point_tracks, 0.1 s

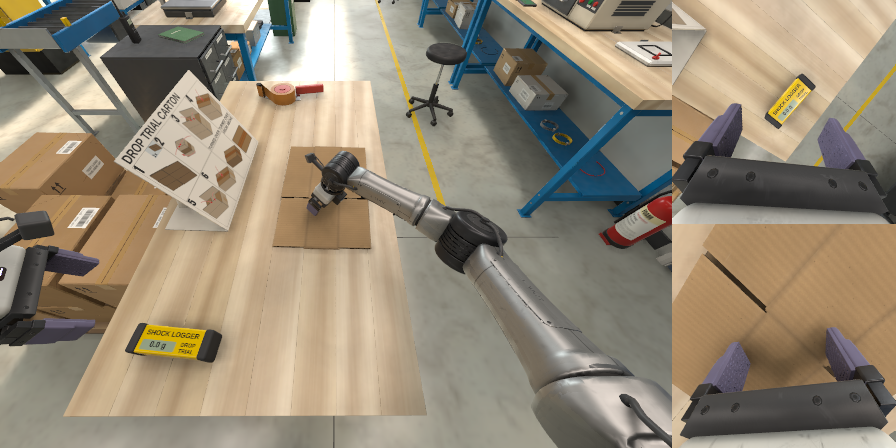R -39 -77 769, -29 32 90, 62 -66 43, 94. L -375 105 360, 38 37 85, 44 73 -52, 94. Base. Head -22 55. Camera 617, 0 -57 -82
0: (333.7, 179.9, 0.661)
1: (310.5, 209.9, 0.744)
2: (333.9, 187.5, 0.794)
10: (-67.0, 280.7, 0.258)
11: (73.8, 332.3, 0.331)
12: (81.5, 262.9, 0.390)
base: (0.000, 0.000, 0.000)
head: (-0.388, 0.961)

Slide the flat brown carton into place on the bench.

0: (330.6, 188.0, 0.649)
1: (307.8, 216.5, 0.736)
2: (335.3, 196.4, 0.781)
10: (-67.5, 281.4, 0.258)
11: (73.5, 333.0, 0.330)
12: (81.3, 263.4, 0.389)
